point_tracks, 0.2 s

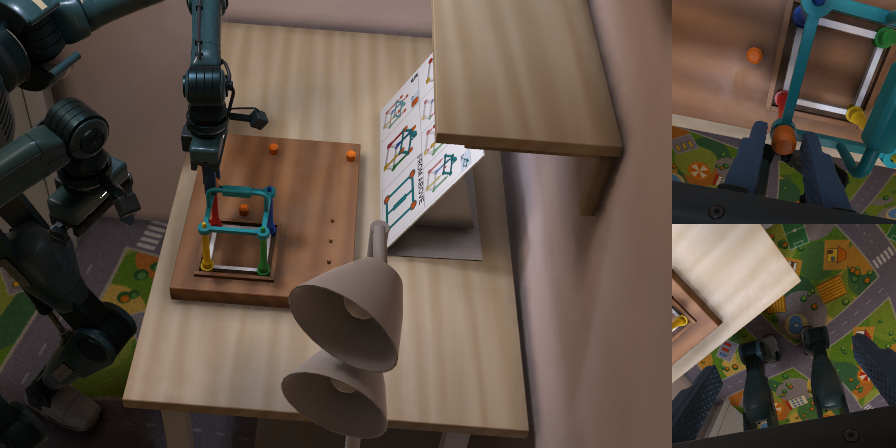R -331 26 1262, -5 69 72, -47 62 -63, 110. L -218 -76 1586, -5 69 72, -6 72 -69, 29. Base. Camera 1262, 5 -69 -72
0: (86.3, 179.2, 1.175)
1: (127.6, 212.7, 1.302)
2: (68.5, 271.6, 1.221)
10: (207.7, 127.5, 1.499)
11: (209.2, 189.4, 1.569)
12: (213.6, 170.3, 1.603)
base: (0.000, 0.000, 0.000)

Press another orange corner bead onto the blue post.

0: (86.2, 179.3, 1.175)
1: (127.6, 212.8, 1.303)
2: (68.5, 271.7, 1.221)
10: (207.7, 120.4, 1.490)
11: (209.0, 184.5, 1.557)
12: (214.0, 162.7, 1.596)
